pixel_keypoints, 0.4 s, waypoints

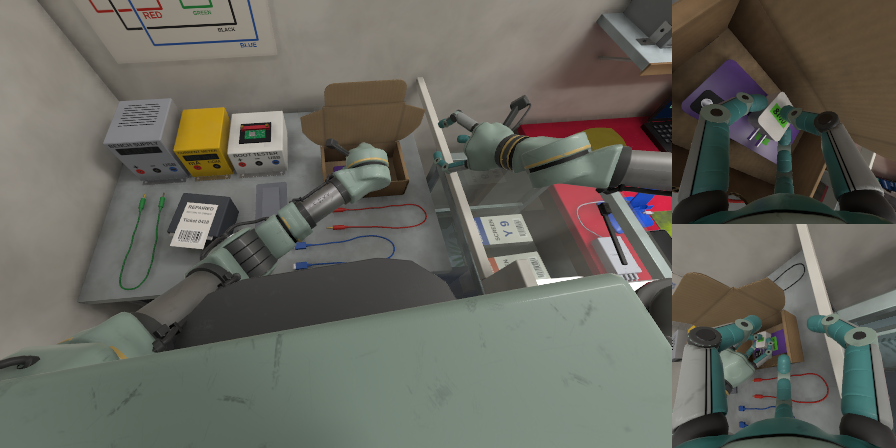R 251 -187 621, -35 -39 85, 47 72 52, 59, tips 0 -37 147, 33 19 146, -33 19 146. L 70 -173 760, 4 -30 95, 3 -95 -31, 25, tips 0 4 145, 26 -15 146, -24 -14 146. Base. Head -10 62. Camera 649, 0 -46 -89

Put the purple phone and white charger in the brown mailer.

R655387500605348497615398503t500500500i500500500m500500500 L527415516525392512524422515t500502500i502499500m498499500 B500500500
